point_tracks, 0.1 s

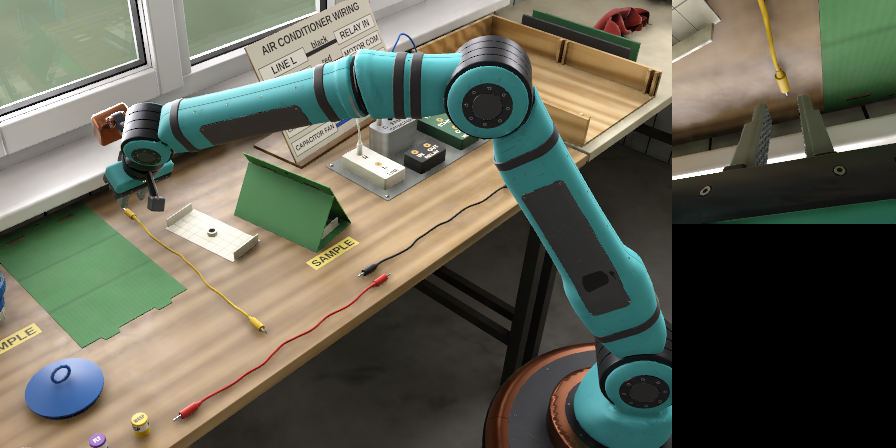R -384 -51 1446, -35 43 83, -75 40 -53, 27. Base. Camera 885, 0 -80 -60
0: (139.7, 164.4, 1.347)
1: (141.7, 191.1, 1.459)
2: (119.3, 200.7, 1.434)
base: (0.000, 0.000, 0.000)

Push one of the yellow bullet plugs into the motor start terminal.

0: (146.6, 186.0, 1.363)
1: (140.7, 198.3, 1.477)
2: (118.7, 208.0, 1.452)
